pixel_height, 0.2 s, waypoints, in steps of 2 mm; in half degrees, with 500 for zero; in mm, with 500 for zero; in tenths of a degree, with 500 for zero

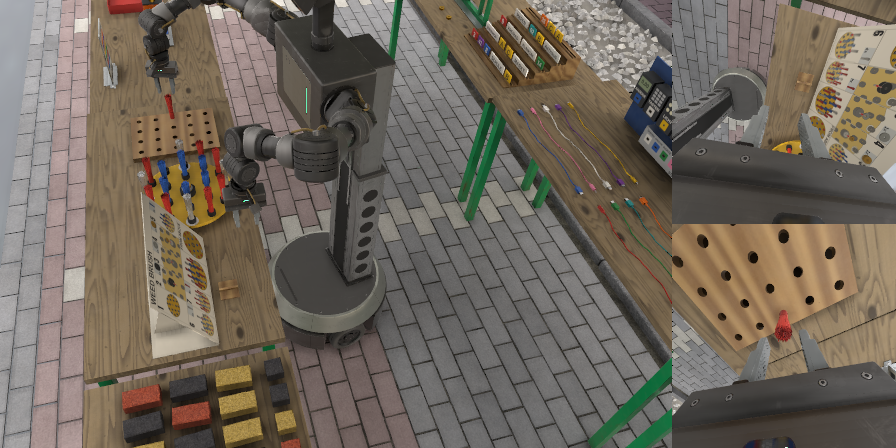R -604 1385 1874, 0 100 0, -100 0 -1, 42. L -195 1220 1063, 0 100 0, -97 0 -25, 42. Base. Camera 2343, 3 75 66, 100 -4 0

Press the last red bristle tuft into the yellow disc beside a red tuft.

R166092471500500500500 L246219562500499500500 B500500500
